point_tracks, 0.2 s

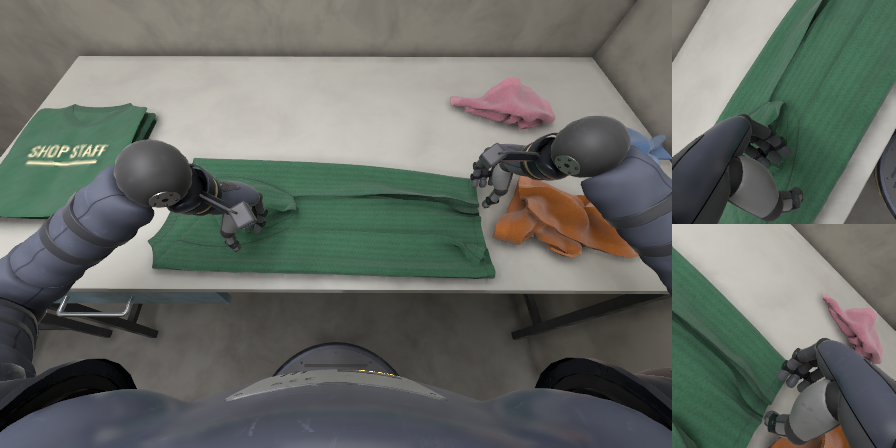R 291 -64 575, 0 59 81, -4 -81 59, 37, tips 15 21 125, 21 73 125, 4 73 125, -13 74 122, -28 75 110. L -163 20 525, -12 68 72, -44 61 -66, 37, tips 15 -21 124, 21 -73 126, 4 -73 125, -13 -73 122, -28 -76 109. Base. Head 0 60. Camera 1335, 0 -50 -87
0: (511.6, 141.4, 0.477)
1: (487.0, 201.8, 0.558)
2: (477.3, 180.2, 0.591)
3: (0.015, 0.021, 0.125)
4: (0.021, 0.073, 0.125)
5: (0.004, 0.073, 0.125)
6: (-0.013, 0.074, 0.122)
7: (-0.028, 0.075, 0.110)
10: (236.8, 182.2, 0.439)
11: (234.6, 244.7, 0.507)
12: (255.0, 224.5, 0.544)
13: (0.015, -0.021, 0.124)
14: (0.021, -0.073, 0.126)
15: (0.004, -0.073, 0.125)
16: (-0.013, -0.073, 0.122)
17: (-0.028, -0.076, 0.109)
base: (0.000, 0.000, 0.000)
head: (-0.002, 1.048)

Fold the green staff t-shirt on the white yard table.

0: (515.1, 136.4, 0.476)
1: (491.3, 197.3, 0.557)
2: (478.5, 175.8, 0.590)
3: (0.015, 0.020, 0.125)
6: (-0.012, 0.074, 0.122)
7: (-0.028, 0.076, 0.110)
10: (249.3, 182.4, 0.432)
11: (244.6, 244.1, 0.502)
12: (266.7, 224.1, 0.538)
13: (0.015, -0.020, 0.124)
15: (0.004, -0.074, 0.125)
16: (-0.013, -0.074, 0.122)
